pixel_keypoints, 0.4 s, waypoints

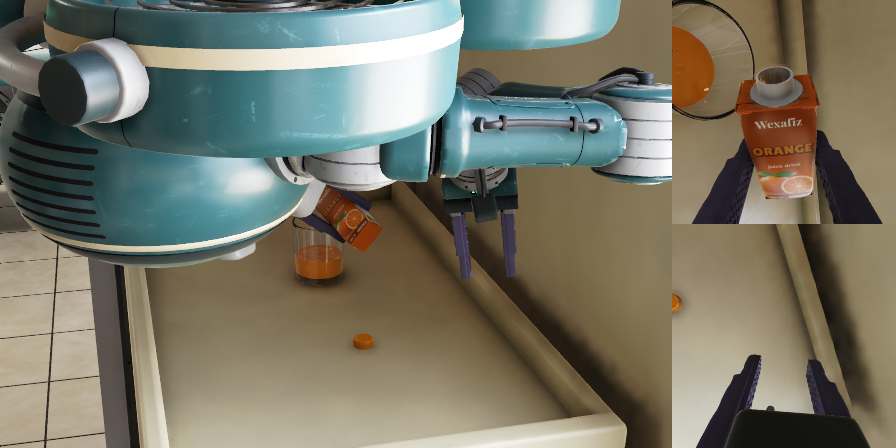R 179 50 1159, 17 77 62, 98 -6 -19, 40. L 21 -7 1400, 78 49 39, 59 -78 -19, 47. Camera 1631, 0 -93 -37

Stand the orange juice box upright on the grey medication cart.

R642440500 L443429499522470497496516501
